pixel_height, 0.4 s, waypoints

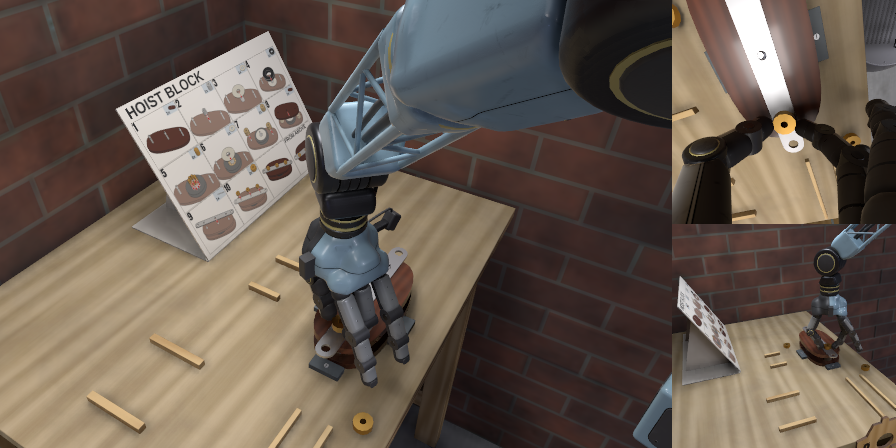R 14 612 545, -1 100 1, 62 1 -78, 24, tips 0 -24 176, 30 99 175, 0 23 178, -30 101 174. Camera 688, 1 63 78, 100 -2 0

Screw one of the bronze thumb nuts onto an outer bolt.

R339317076501423499505t500496500i500500500m500503500r500501500
